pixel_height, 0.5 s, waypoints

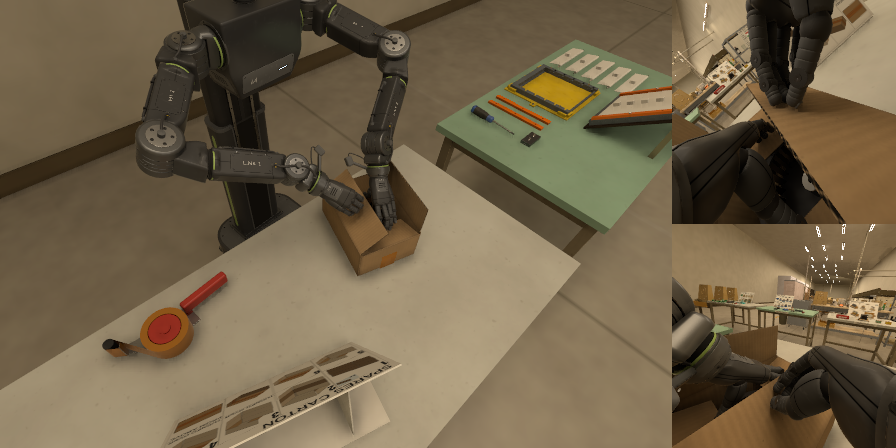R 84 736 673, 52 77 37, 72 -17 -67, 3, tips 12 31 105, 18 47 105, 3 46 105, -11 48 102, -23 50 92. L 134 817 694, -9 99 -5, -29 2 96, 81, tips 12 31 88, 18 -110 89, 2 -111 90, -10 -111 88, -26 -105 71. Base. Camera 893, 3 78 62, 100 -4 0

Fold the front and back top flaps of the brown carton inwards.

R358200151500500500503t500500500i501505501m500503501r500500500l500501500 L371211083502500501500t504500501i500500500m503499502r500500500l500500499 B500500500
